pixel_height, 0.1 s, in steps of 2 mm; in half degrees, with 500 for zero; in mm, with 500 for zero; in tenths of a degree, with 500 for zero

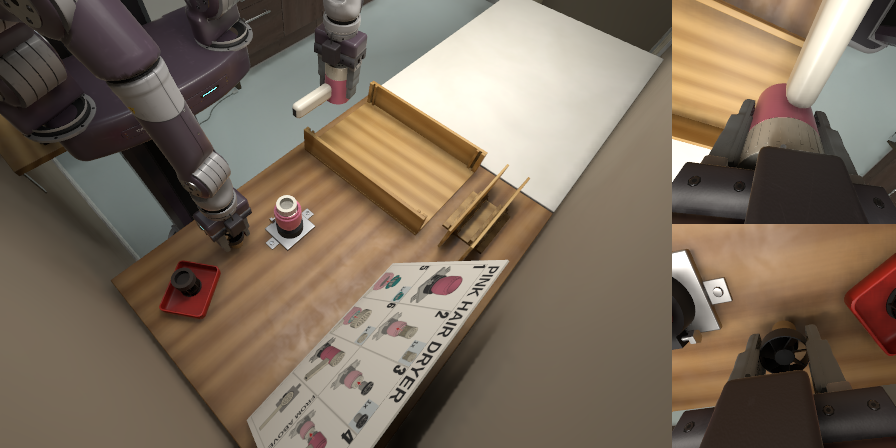R -193 662 339, 0 100 0, -68 0 -73, 43. L 27 497 642, 0 100 1, -85 0 53, 58. Base. Camera 1551, 4 87 50, 100 -5 0

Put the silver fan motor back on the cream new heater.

R230228462500500500494 L337084527500500500490 B500500500
